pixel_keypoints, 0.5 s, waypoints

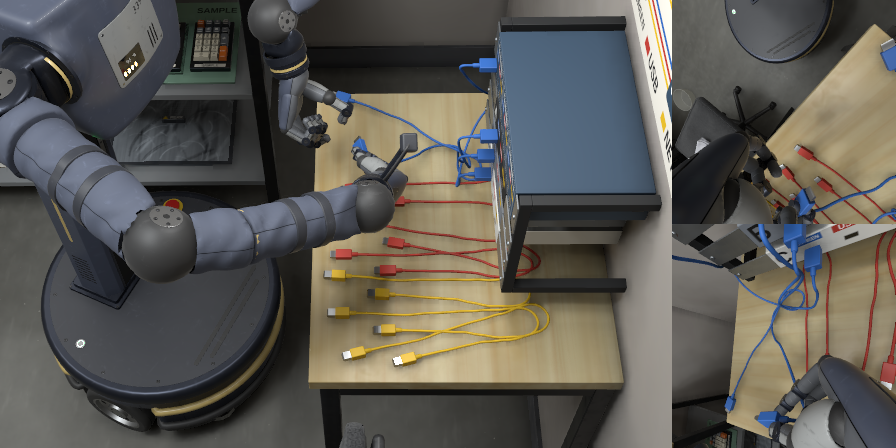R 43 -109 1616, -44 -53 73, 72 28 63, 0, tips 14 37 124, 16 56 126, 7 46 63, -10 43 56, -22 42 51. L 6 -143 1616, 79 56 23, 57 -55 -61, 19, tips 17 -23 106, 17 -71 107, 6 -43 74, -10 -40 66, -21 -40 59. Camera 1394, -3 -55 -84

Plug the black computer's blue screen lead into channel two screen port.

R559466491532385488540393488t505535482i508464480m500500499r500500500l500500500 L452274505516333517499357512t500500500i500500500m500500500r500500500l500500500
